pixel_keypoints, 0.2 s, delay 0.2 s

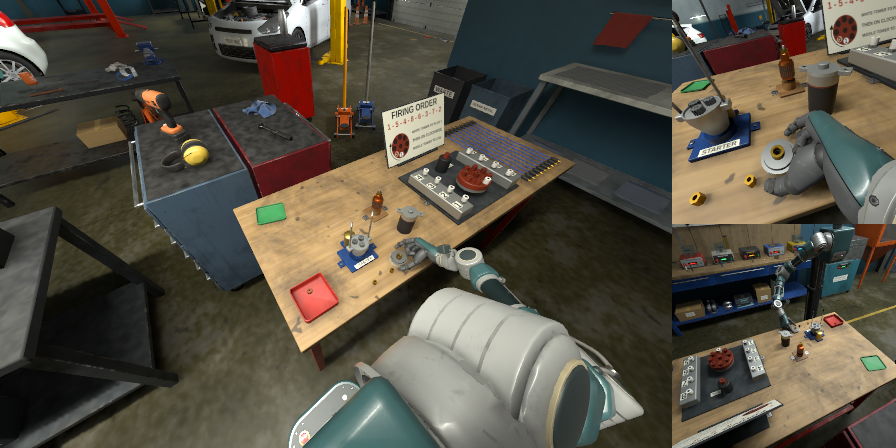R 232 117 802, -71 46 53, -4 -77 63, 51, tips 15 1 125, 15 92 126, 6 43 74, -10 40 66, -22 39 60. Base. Head -38 50. Camera 1552, 0 -64 -77

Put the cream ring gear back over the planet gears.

R594528507564560511561539502t500503500i500498500m500500500r500500501l500500500 B500500500 E501500
